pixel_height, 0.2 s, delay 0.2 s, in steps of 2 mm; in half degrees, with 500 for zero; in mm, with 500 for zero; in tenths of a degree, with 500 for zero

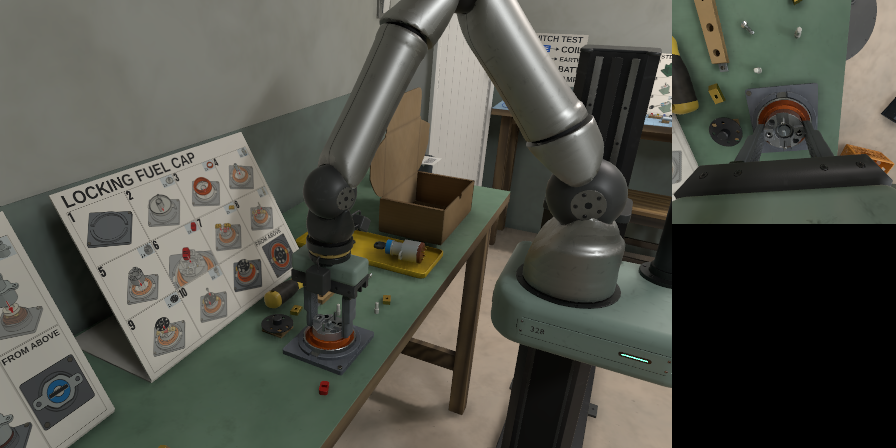R -7 486 707, 0 100 0, 87 0 -49, 53. Base. Camera 1327, 0 40 91, 100 -1 0

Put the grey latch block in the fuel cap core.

R328322421500501500513 B500500500
